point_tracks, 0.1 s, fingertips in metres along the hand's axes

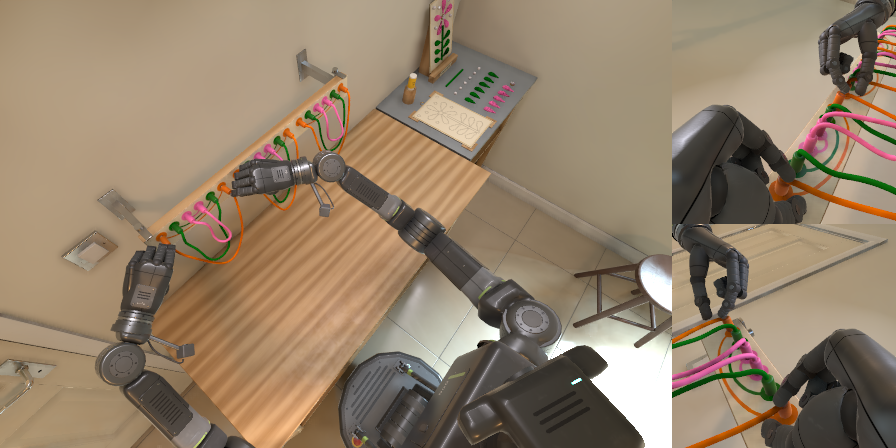R -229 -72 770, -87 20 45, -44 11 -89, 5, tips 16 30 124, 17 57 123, 7 44 74, -10 41 66, -21 39 60. L -357 62 701, -18 -54 83, -43 80 42, 5, tips 15 -30 124, 17 -58 124, 6 -43 74, -10 -41 66, -22 -39 59. Base. Camera 1100, -2 -48 -88
0: (277.6, 178.9, 0.715)
1: (240.8, 191.9, 0.781)
2: (233.3, 192.2, 0.758)
3 thumb: (0.016, 0.030, 0.124)
4 index: (0.017, 0.057, 0.123)
5 middle: (0.007, 0.044, 0.074)
6 ring: (-0.010, 0.041, 0.066)
7 little: (-0.021, 0.039, 0.060)
10: (152.0, 291.7, 0.602)
11: (166.7, 256.4, 0.707)
12: (169.2, 247.4, 0.696)
13 thumb: (0.015, -0.030, 0.124)
14 index: (0.017, -0.058, 0.124)
15 middle: (0.006, -0.043, 0.074)
16 ring: (-0.010, -0.041, 0.066)
17 little: (-0.022, -0.039, 0.059)
base: (0.000, 0.000, 0.000)

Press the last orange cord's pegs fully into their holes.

0: (274.7, 176.8, 0.723)
1: (239.7, 189.5, 0.792)
2: (230.2, 189.6, 0.765)
3 thumb: (0.015, 0.031, 0.124)
4 index: (0.014, 0.070, 0.126)
5 middle: (0.007, 0.044, 0.075)
7 little: (-0.021, 0.039, 0.059)
10: (148.4, 288.5, 0.608)
11: (162.5, 255.1, 0.714)
12: (165.2, 244.5, 0.701)
14 index: (0.013, -0.068, 0.126)
15 middle: (0.006, -0.044, 0.074)
16 ring: (-0.010, -0.040, 0.065)
17 little: (-0.021, -0.039, 0.059)
